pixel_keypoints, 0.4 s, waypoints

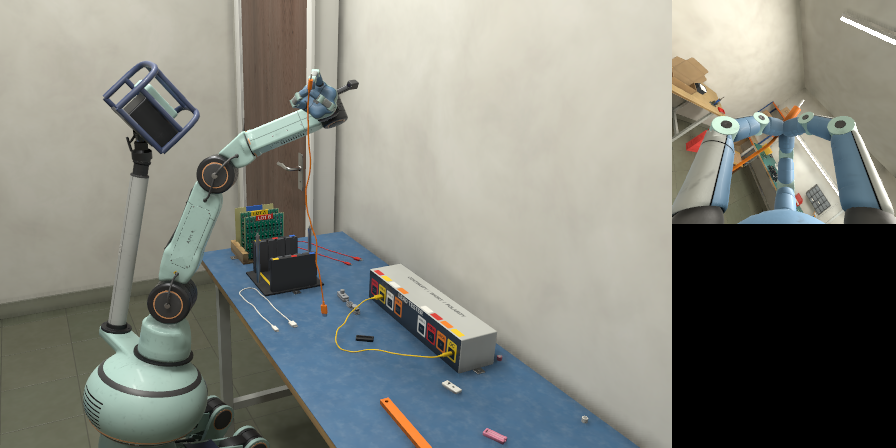R -60 -303 1435, -19 -1 -98, -80 -58 16, 0, tips 0 -8 134, 6 3 132, -6 7 135. Base. Camera 1669, 2 -94 -34

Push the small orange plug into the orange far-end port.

R484316500477305500468295500t500513490i485492488m516487483 B500500500
